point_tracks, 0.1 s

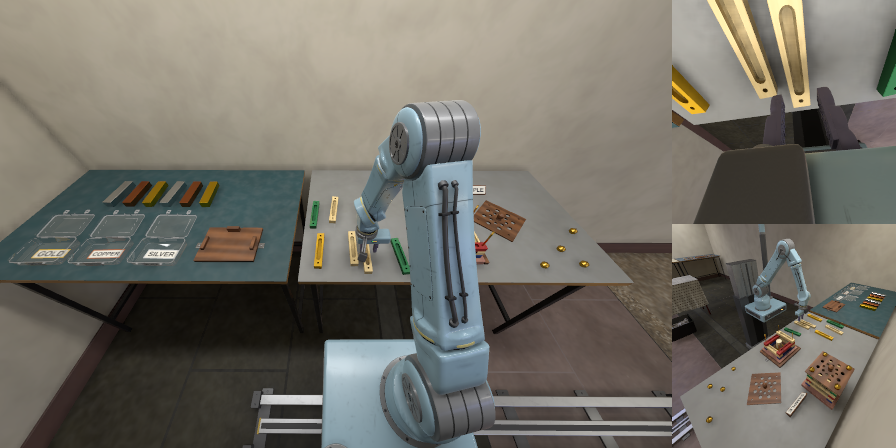R 96 87 779, 0 67 74, 100 -1 1, 33. Base. Camera 713, 0 -66 -75
0: (366.3, 225.1, 0.690)
1: (355.1, 248.0, 0.779)
2: (370.3, 247.8, 0.779)
base: (0.000, 0.000, 0.000)

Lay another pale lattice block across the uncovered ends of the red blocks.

0: (366.2, 225.4, 0.694)
1: (355.0, 248.2, 0.783)
2: (370.1, 248.0, 0.784)
